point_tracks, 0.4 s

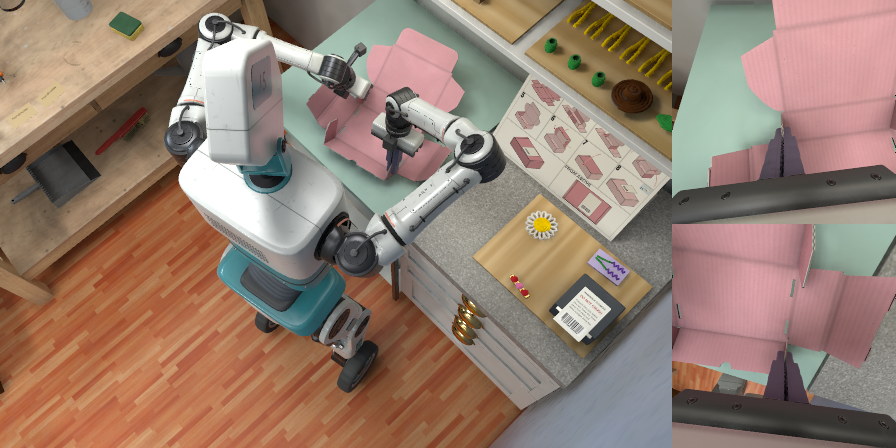R 155 -154 1663, 0 51 86, 80 51 -30, 2. L 78 -380 1766, 33 2 94, 81 51 -30, 2. Base. Camera 1530, -10 -39 -92
0: (395.6, 138.8, 1.560)
1: (388.3, 164.7, 1.666)
2: (395.0, 168.6, 1.659)
10: (349.0, 81.9, 1.652)
11: (365.1, 93.6, 1.762)
12: (358.9, 90.2, 1.769)
base: (0.000, 0.000, 0.000)

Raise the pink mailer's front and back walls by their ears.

0: (405.7, 127.4, 1.581)
1: (391.7, 160.7, 1.669)
2: (397.8, 164.3, 1.663)
10: (340.1, 97.4, 1.660)
11: (361.9, 97.1, 1.760)
12: (356.2, 93.9, 1.766)
